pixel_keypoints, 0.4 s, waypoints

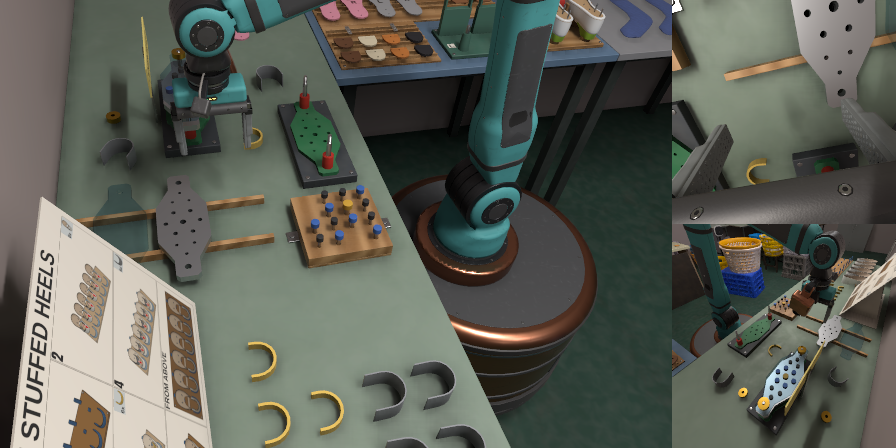R -208 -140 977, -7 68 73, -96 15 -23, 98. Camera 1512, 7 -69 -72

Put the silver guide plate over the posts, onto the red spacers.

R334356447380437452307452450
